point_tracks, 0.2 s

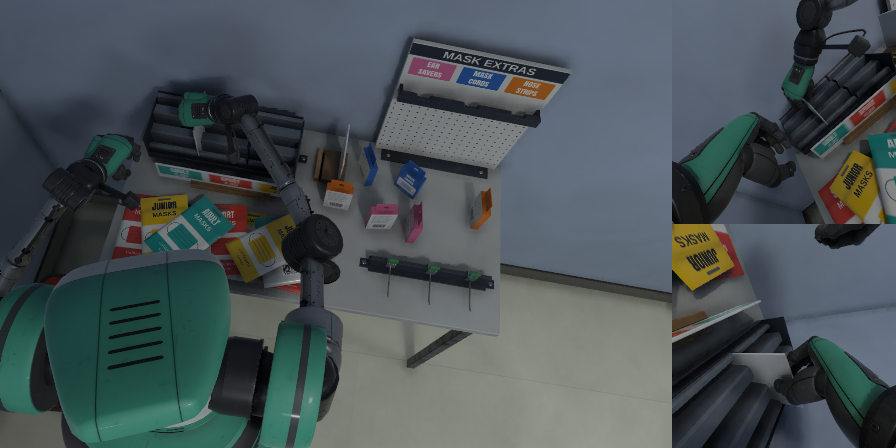R -332 -256 1306, -14 -16 98, -99 3 -13, 0, tips 16 39 124, 22 54 126, 4 52 125, -12 49 121, -28 50 110. L -441 -127 1152, -10 13 99, -31 94 -16, 20, tips 15 -29 124, 21 -64 125, 4 -64 125, -12 -65 122, -28 -67 110. Base. Camera 2043, 13 -40 -91
0: (192.1, 116.0, 1.189)
1: (202.4, 117.5, 1.307)
2: (193.9, 117.5, 1.305)
3: (0.016, 0.039, 0.124)
4: (0.022, 0.054, 0.126)
5: (0.004, 0.052, 0.125)
6: (-0.012, 0.049, 0.121)
7: (-0.028, 0.050, 0.110)
10: (111.3, 148.5, 1.033)
11: (125.4, 172.2, 1.149)
12: (132.4, 155.1, 1.155)
13: (0.015, -0.029, 0.124)
14: (0.021, -0.064, 0.125)
15: (0.004, -0.064, 0.125)
16: (-0.012, -0.065, 0.122)
17: (-0.028, -0.067, 0.110)
base: (0.000, 0.000, 0.000)

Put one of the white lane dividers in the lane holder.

0: (192.5, 116.4, 1.190)
1: (202.8, 117.9, 1.309)
2: (194.3, 118.0, 1.306)
3: (0.016, 0.055, 0.118)
4: (0.020, 0.042, 0.121)
5: (0.005, 0.050, 0.124)
6: (-0.012, 0.047, 0.120)
10: (111.5, 148.5, 1.033)
11: (125.6, 172.1, 1.149)
12: (132.4, 155.2, 1.155)
13: (0.015, -0.030, 0.124)
17: (-0.028, -0.067, 0.109)
